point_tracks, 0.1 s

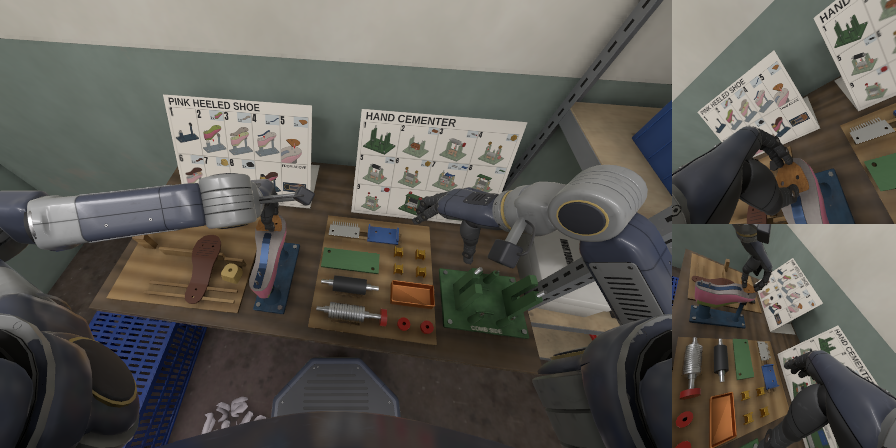R 204 25 515, 0 55 84, -64 -64 42, 96, tips 15 -12 123, 21 106 124, 4 106 125, -13 107 122, -28 104 102. L -146 -15 602, 0 54 84, 12 83 -54, 29, tips 15 -23 125, 24 -64 125, 6 -69 125, -10 -43 56, -22 -42 51. Base. Head 0 57. Camera 697, 0 -54 -84
0: (467.1, 196.7, 0.414)
1: (467.3, 257.1, 0.490)
2: (418.0, 217.0, 0.539)
3: (0.015, -0.012, 0.123)
4: (0.021, 0.106, 0.124)
5: (0.004, 0.106, 0.125)
6: (-0.013, 0.107, 0.122)
7: (-0.028, 0.104, 0.102)
10: (257.0, 180.0, 0.501)
11: (269.9, 225.4, 0.589)
12: (270.0, 207.6, 0.615)
13: (0.015, -0.023, 0.125)
14: (0.024, -0.064, 0.125)
15: (0.006, -0.069, 0.125)
16: (-0.010, -0.043, 0.056)
17: (-0.022, -0.042, 0.051)
base: (0.000, 0.000, 0.000)
head: (0.001, 0.994)

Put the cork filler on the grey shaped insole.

0: (466.9, 196.8, 0.414)
1: (467.1, 257.2, 0.490)
2: (417.9, 217.0, 0.539)
10: (255.9, 178.5, 0.503)
11: (269.6, 221.3, 0.594)
12: (270.3, 208.9, 0.613)
13: (0.015, -0.033, 0.123)
14: (0.024, -0.060, 0.124)
15: (0.006, -0.063, 0.123)
16: (-0.010, -0.043, 0.055)
17: (-0.021, -0.042, 0.051)
